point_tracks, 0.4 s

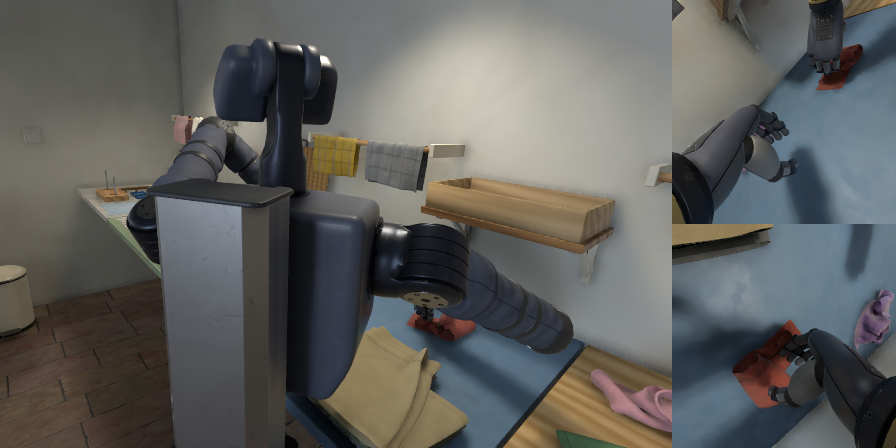R 287 247 1025, 63 74 24, -70 41 59, 50, tips 15 14 125, 21 79 125, 4 79 125, -13 80 121, -27 82 109. L 22 156 1115, 11 94 33, -92 22 -31, 40, tips 15 -19 124, 21 -74 126, 4 -74 125, -12 -75 122, -28 -77 109. Base. Camera 556, 5 -96 -27
0: (413.4, 281.5, 0.996)
1: (449.6, 308.4, 1.005)
2: (427.8, 315.0, 1.046)
3: (0.015, 0.014, 0.125)
4: (0.021, 0.079, 0.125)
5: (0.004, 0.079, 0.125)
6: (-0.013, 0.080, 0.121)
7: (-0.027, 0.082, 0.109)
10: (337.9, 238.0, 1.076)
11: (333.1, 277.3, 1.106)
12: (351.3, 272.0, 1.125)
13: (0.015, -0.019, 0.124)
14: (0.021, -0.074, 0.126)
15: (0.004, -0.074, 0.125)
16: (-0.012, -0.075, 0.122)
17: (-0.028, -0.077, 0.109)
base: (0.000, 0.000, 0.000)

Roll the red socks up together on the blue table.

0: (419.3, 276.3, 0.978)
1: (448.9, 307.6, 1.001)
2: (425.2, 308.8, 1.044)
4: (0.021, 0.080, 0.125)
10: (337.9, 238.0, 1.075)
11: (333.1, 277.3, 1.106)
12: (351.4, 272.0, 1.125)
